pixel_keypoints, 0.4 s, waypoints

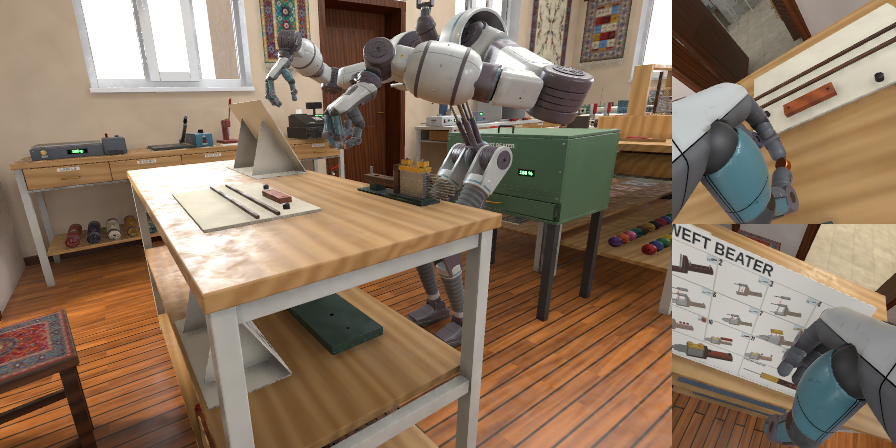R -212 -527 1588, 35 91 23, -86 41 -30, 50, tips 21 23 153, 30 93 155, 6 93 155. L 23 -197 992, 5 96 28, 76 -22 62, 2, tips 24 -42 133, 27 -73 135, 9 -56 78. Camera 1034, -4 -96 -29

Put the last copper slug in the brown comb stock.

R439271500458308501441318499t500499500 L536320501539391499535391506t501496498i501504498m500500500
